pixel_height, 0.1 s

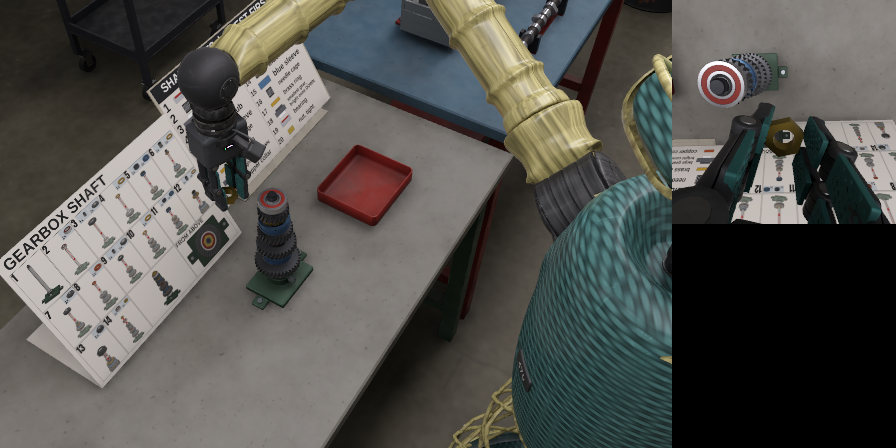R -180 914 829, 0 100 0, -76 -1 -65, 29. Base. Camera 1223, 0 77 64, 100 0 0

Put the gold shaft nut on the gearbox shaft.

R235183311500461500485 B500500500
